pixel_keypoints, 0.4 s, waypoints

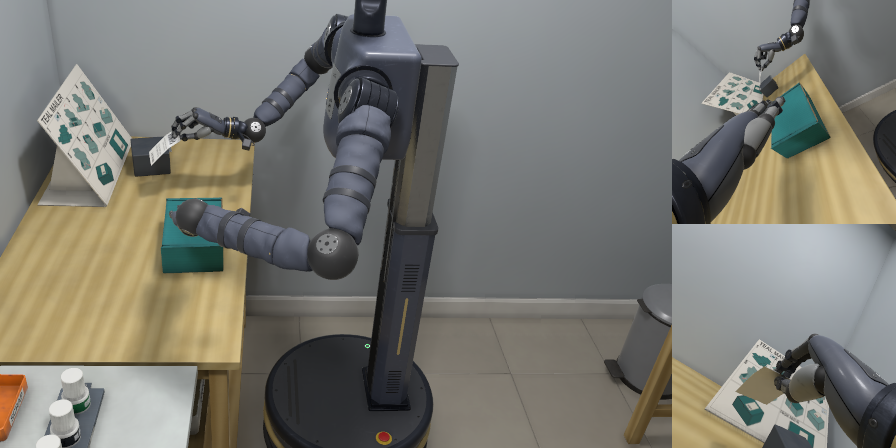R -453 -253 1969, -89 45 5, -39 -71 -59, 0, tips 15 40 123, 24 50 125, 6 51 124, -10 43 56, -22 42 51. L -319 45 1604, -12 70 71, 23 71 -66, 29, tips 56 -104 75, 27 -143 97, 4 -153 102, -17 -145 97, -39 -121 88. Base. Camera 1880, 7 -84 -54

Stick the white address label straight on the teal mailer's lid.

R388362459351394460347386460t502512496i497494497m499493497r500500500l500500500 L361473500363541498361515501t500500500i500500500m500500500r500501501l499498497 B500500500
